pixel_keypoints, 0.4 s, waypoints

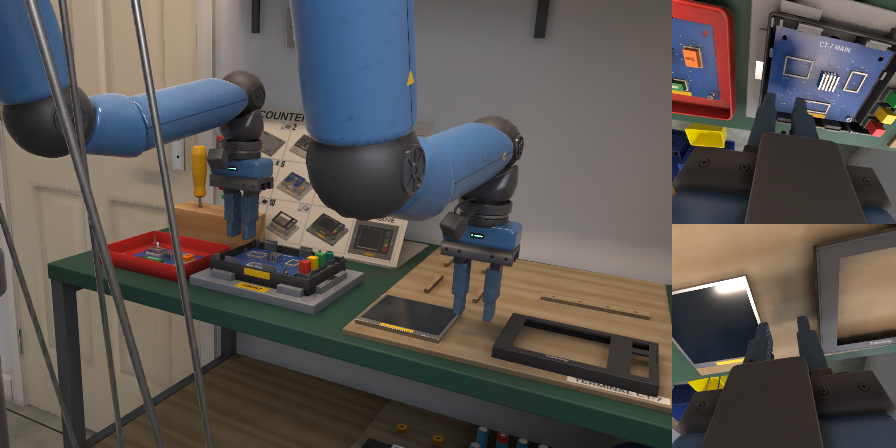R 190 114 830, -4 97 25, 89 15 -43, 30. L -159 10 1014, -4 97 24, 89 14 -43, 20. Base. Camera 357, 4 -97 -25

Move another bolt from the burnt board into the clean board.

R645496500619616500654628500 L349393586359492586343488584 B500500500
